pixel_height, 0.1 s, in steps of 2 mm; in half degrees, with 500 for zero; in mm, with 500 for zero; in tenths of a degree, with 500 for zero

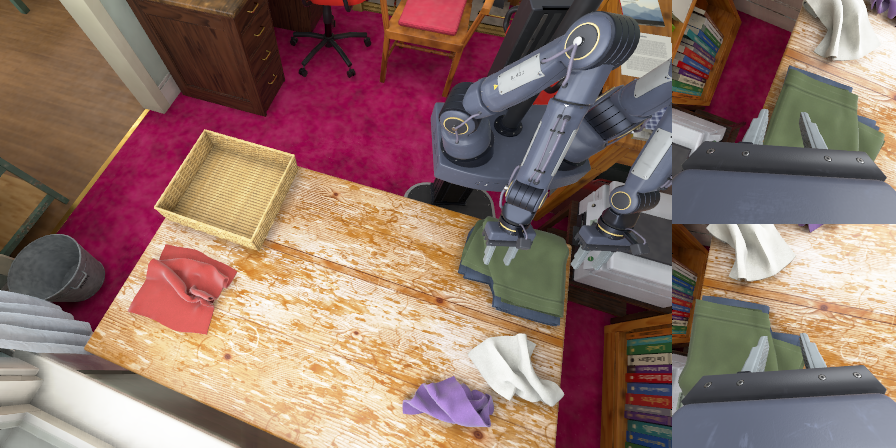R 413 893 287, -2 91 -42, -100 0 6, 45. L 651 893 271, -3 90 -43, -100 0 6, 45. Base. Camera 1837, -4 91 41, 100 4 0

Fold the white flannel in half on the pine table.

R495262471502499500500 L584266471502499500500 B500500500
